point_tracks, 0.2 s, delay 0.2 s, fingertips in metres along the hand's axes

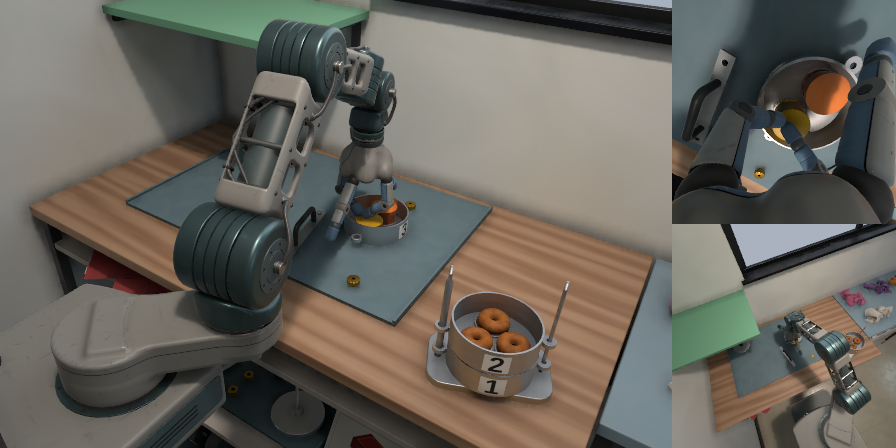R 56 -22 1150, -2 83 55, 83 32 -45, 0, tips 0 -11 150, 119 0 143, 0 7 149, -119 0 143. Base. Camera 667, 2 -84 -55
0: (365.5, 159.2, 1.084)
1: (358.3, 210.6, 1.155)
2: (366.7, 213.7, 1.146)
3 thumb: (0.000, -0.011, 0.150)
4 index: (0.119, 0.000, 0.143)
5 middle: (0.000, 0.007, 0.149)
6 ring: (-0.119, 0.000, 0.143)
base: (0.000, 0.000, 0.000)

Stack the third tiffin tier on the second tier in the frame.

0: (366.5, 153.7, 1.077)
1: (353.1, 203.9, 1.154)
2: (373.9, 211.4, 1.131)
3 thumb: (0.000, -0.025, 0.158)
4 index: (0.124, 0.000, 0.138)
5 middle: (0.000, 0.024, 0.157)
6 ring: (-0.124, 0.000, 0.138)
base: (0.000, 0.000, -0.001)
